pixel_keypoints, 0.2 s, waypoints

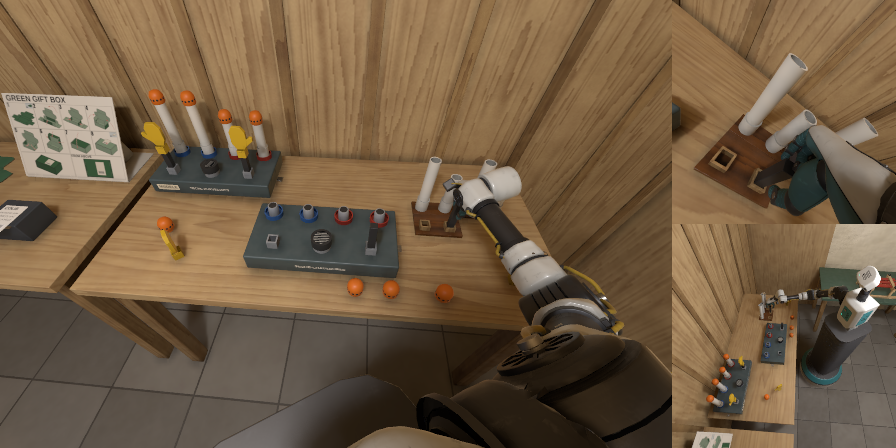R 370 -44 867, 1 64 77, 11 -76 64, 23, tips 15 20 124, 15 73 125, 6 43 74, -10 40 66, -21 39 60. Base. Head -25 48. Camera 721, 0 -66 -75

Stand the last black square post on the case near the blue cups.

R634432500621483503618471497t500504500i500495500m500500500r500500500l500500500 B500500500
